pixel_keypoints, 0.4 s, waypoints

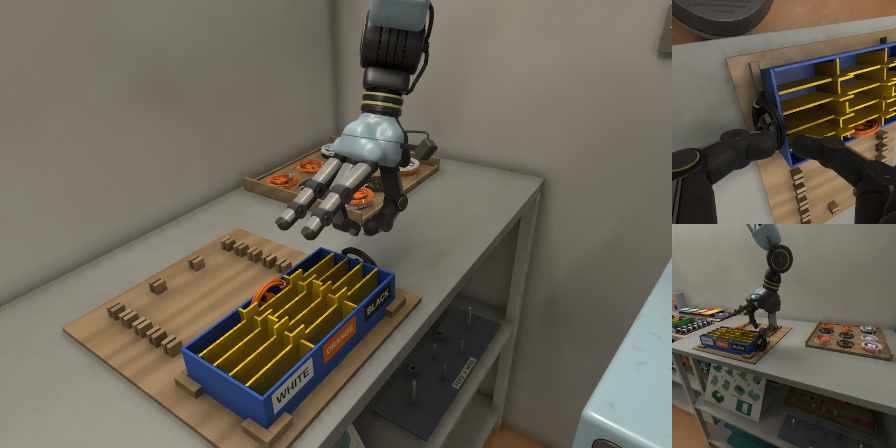R 39 13 728, -15 97 18, -75 1 -67, 13, tips 0 -19 158, 30 124 157, 0 17 160, -30 123 159. Base. Camera 1339, -5 -87 -49

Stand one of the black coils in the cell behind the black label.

R531394476528509499514516489t500500500i500500500m500500500r500502498 B500500500
